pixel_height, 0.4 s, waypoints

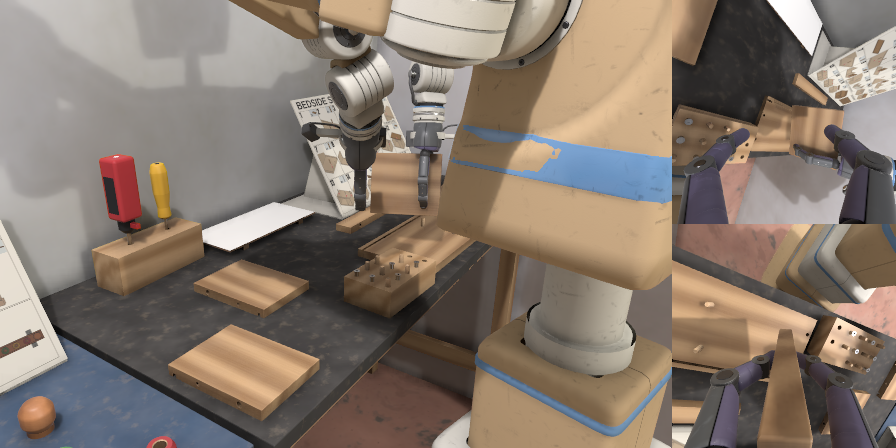R 171 316 957, -3 97 -25, -28 -25 -93, 9, tips 0 -12 145, 0 13 146. L 45 239 843, 7 73 68, 7 -69 72, 87, tips 0 56 147, 0 -49 147. Base. Camera 430, 0 36 93, 100 0 0

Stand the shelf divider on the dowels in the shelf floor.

R453202089526532493491t500536474i500450458 L335180192432501507471t500487500i500519500 B500500500
